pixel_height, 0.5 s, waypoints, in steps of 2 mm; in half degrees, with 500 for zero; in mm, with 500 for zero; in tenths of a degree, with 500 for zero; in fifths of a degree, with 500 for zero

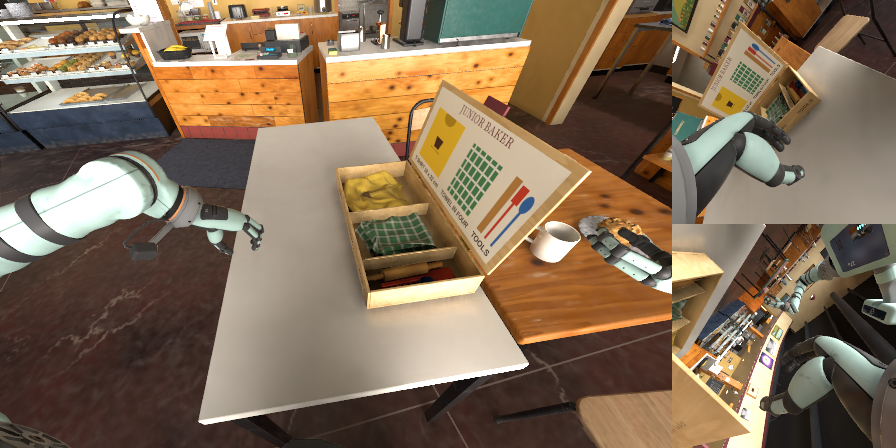R 384 281 247, -26 -3 97, -95 -20 -26, 48, tips 12 10 105, 18 70 106, 4 70 105. L -198 359 317, -5 99 12, -95 -1 -33, 33, tips 13 -18 105, 18 -63 105, 3 -63 105. Base. Head 17 36. Camera 1348, -3 69 72, 100 4 0

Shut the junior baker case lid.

R602220534500501502484t501508500i499493500m500494499 L240246494500500500501t500500500i500500500m500500500
